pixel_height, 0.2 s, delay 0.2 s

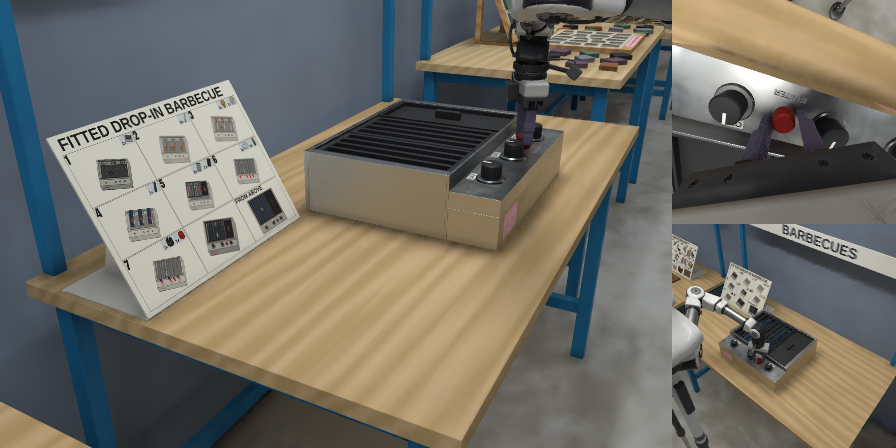R 383 418 1329, 0 100 -1, 1 -1 -100, 37. Base. Camera 543, -1 42 91, 100 2 0

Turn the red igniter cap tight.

R523135126500398501500 B500500500
